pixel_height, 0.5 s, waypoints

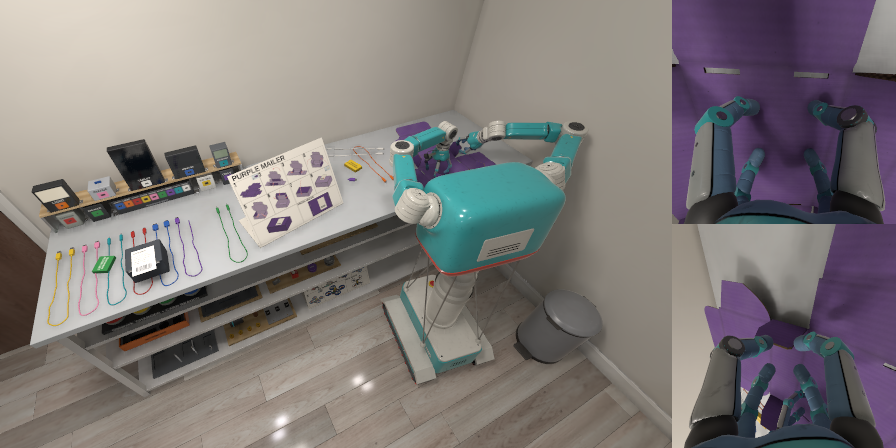R 628 888 1368, -33 74 59, -36 48 -80, 36, tips 0 -25 123, 24 0 123, 0 25 123, -23 0 123. L 492 958 1268, 0 100 0, -94 0 33, 71, tips 0 42 123, 43 0 123, 0 -42 123, -44 0 123. Base. Camera 973, 0 73 69, 100 0 0

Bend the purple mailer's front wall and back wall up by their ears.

R477138112447493487501t500500500i501500500m500500500r499500500 L435171004500500500499t500500500i487500499m500501501r500500501 B500500500
